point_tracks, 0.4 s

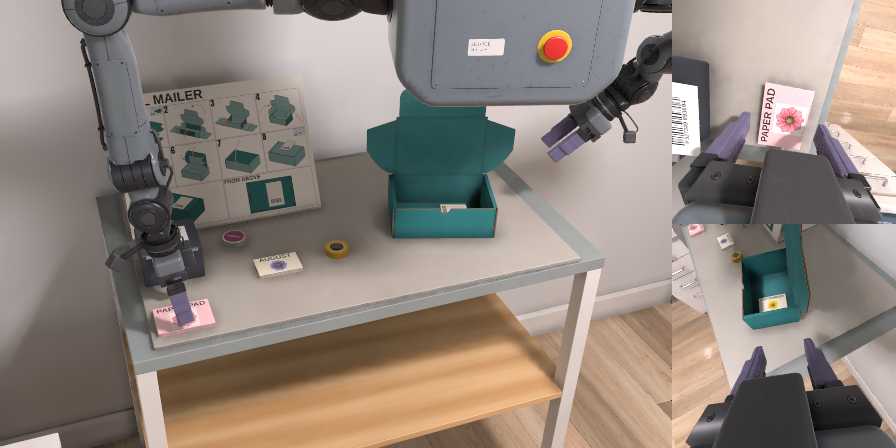R 462 -164 1789, -71 59 39, 0 -55 84, 55. L -286 140 1541, 13 81 57, 32 51 -80, 92. Base. Camera 1016, 0 -84 -55
0: (598.4, 109.9, 1.743)
1: (555.6, 154.5, 1.758)
2: (547.9, 137.8, 1.821)
10: (162.9, 247.3, 1.472)
11: (184.5, 317.4, 1.497)
12: (174.1, 281.7, 1.586)
base: (0.000, 0.000, 0.000)

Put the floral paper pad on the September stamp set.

0: (598.7, 109.8, 1.743)
1: (555.8, 154.4, 1.758)
2: (548.1, 137.7, 1.821)
10: (165.5, 262.4, 1.490)
11: (186.7, 331.5, 1.514)
12: (176.3, 295.4, 1.604)
